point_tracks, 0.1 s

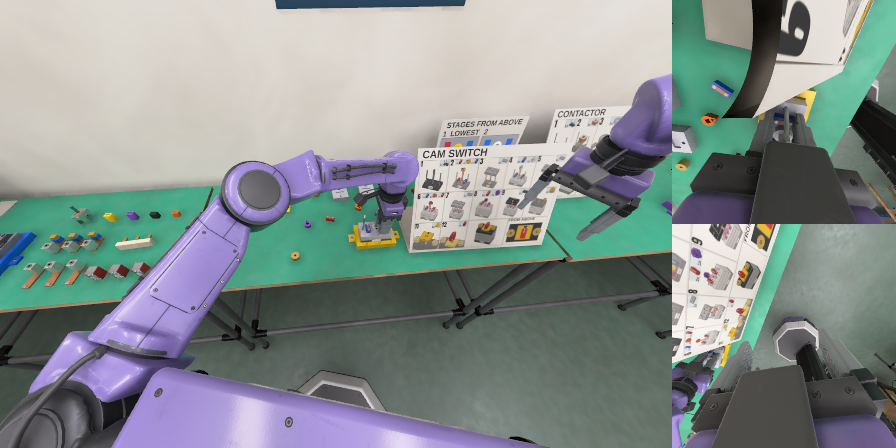R 425 -15 437, 0 63 77, 65 59 -48, 94. L 143 3 681, 0 63 77, 10 77 -63, 29. Base. Camera 586, 0 -64 -77
0: (611.8, 163.8, 0.344)
1: (522.3, 199.7, 0.464)
2: (588.0, 233.2, 0.409)
10: (389.7, 195.3, 0.588)
11: (384.0, 230.4, 0.665)
12: (380.3, 218.0, 0.696)
base: (0.000, 0.000, 0.000)

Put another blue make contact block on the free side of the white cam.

0: (611.5, 163.7, 0.345)
1: (522.2, 199.6, 0.465)
2: (587.8, 233.1, 0.410)
10: (390.3, 193.3, 0.582)
11: (385.1, 230.9, 0.655)
12: (380.2, 214.7, 0.695)
